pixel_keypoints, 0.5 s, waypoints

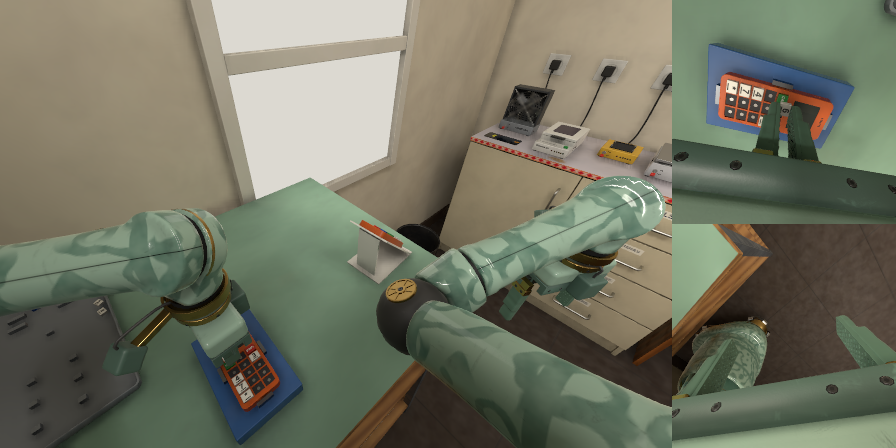R 354 142 478, 0 77 63, 97 -15 18, 110. L -158 185 397, -1 77 63, -69 -46 55, 10. Base. Camera 461, 0 -77 -63

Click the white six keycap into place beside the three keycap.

R736548499667630499728608499 L405623503419686496426702508 B500500500
